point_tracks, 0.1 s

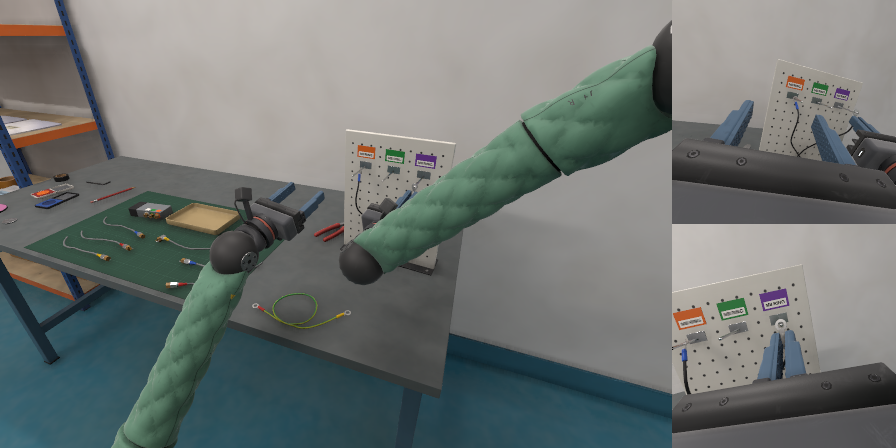R 166 -59 748, 56 -62 56, 81 28 -51, 5. L -70 -69 747, 57 -60 56, 81 29 -52, 75. Camera 554, 0 -87 -49
0: (383.9, 230.6, 0.681)
1: (404.6, 195.2, 0.754)
2: (415.2, 198.0, 0.741)
10: (266.0, 224.7, 0.680)
11: (320.1, 197.2, 0.722)
12: (287.5, 186.8, 0.771)

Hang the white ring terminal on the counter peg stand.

0: (387.1, 226.4, 0.695)
1: (408.1, 192.4, 0.768)
2: (416.5, 194.6, 0.757)
10: (265.9, 224.5, 0.680)
11: (320.0, 197.0, 0.722)
12: (287.4, 186.7, 0.771)
